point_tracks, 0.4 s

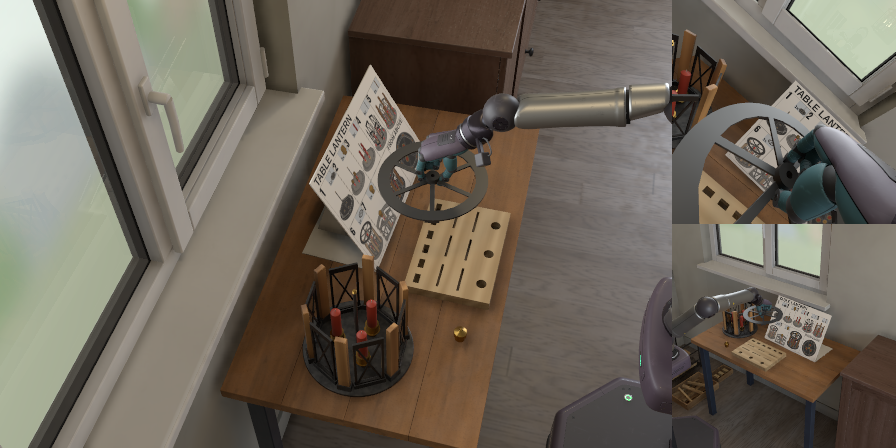R 211 -95 1854, -3 64 77, -99 -14 7, 8, tips 13 31 124, 16 62 125, 7 45 62, -10 43 56, -22 41 51. Base. Camera 1631, -5 -64 -77
0: (438.5, 140.4, 1.762)
1: (437.9, 180.5, 1.853)
2: (425.1, 178.7, 1.855)
3: (0.013, 0.031, 0.124)
4: (0.016, 0.062, 0.125)
5: (0.007, 0.045, 0.062)
6: (-0.010, 0.043, 0.056)
7: (-0.022, 0.041, 0.051)
base: (0.000, 0.000, 0.000)

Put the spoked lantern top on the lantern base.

0: (424.3, 156.5, 1.725)
1: (422.4, 196.0, 1.817)
2: (413.2, 194.5, 1.818)
3: (0.016, 0.054, 0.115)
4: (0.019, 0.038, 0.116)
7: (-0.021, 0.041, 0.051)
